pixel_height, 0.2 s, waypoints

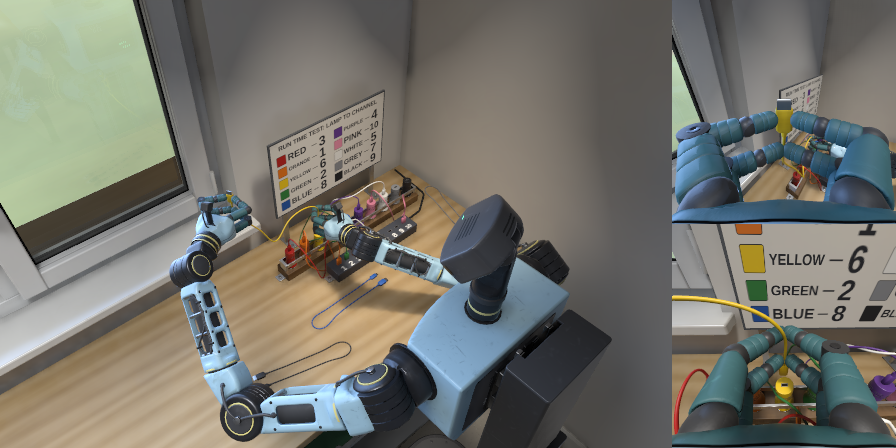R -70 1118 1175, -61 20 77, 78 -2 62, 0, tips 19 -4 131, 19 6 131, -19 9 131, -19 -8 131. L -251 861 957, 26 0 97, 97 0 -26, 10, tips 19 13 109, 19 -13 108, -19 -6 110, -19 6 110. Base. Camera 1294, -1 70 71, 100 2 0

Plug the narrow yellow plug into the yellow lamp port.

R317215170500499500501t500511495i500483491m500484492r500516492 L233199434500500500490t500498499i500503499m500505497r500495497 B500500500
